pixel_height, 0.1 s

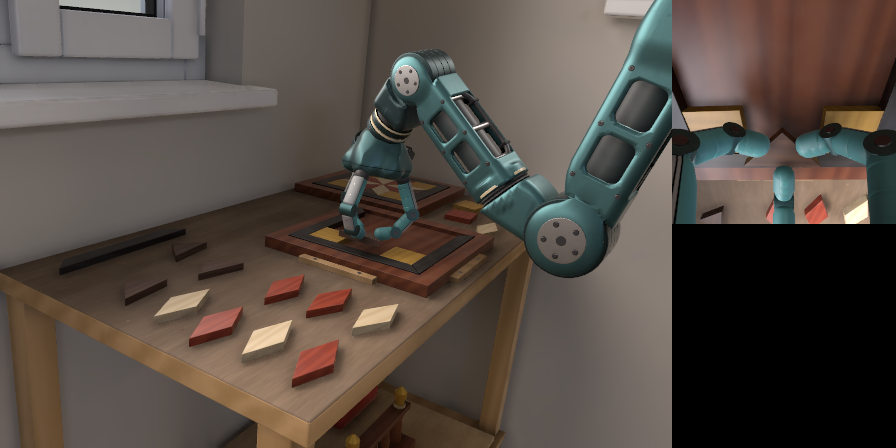R 65 276 806, -8 99 -12, 46 -7 -89, 25, tips 0 -23 136, 18 10 137, -17 10 136. Base. Camera 308, 3 30 95, 100 -8 0

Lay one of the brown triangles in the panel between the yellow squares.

R363238030500498500485t500501499i496498498m504498498 B500500500
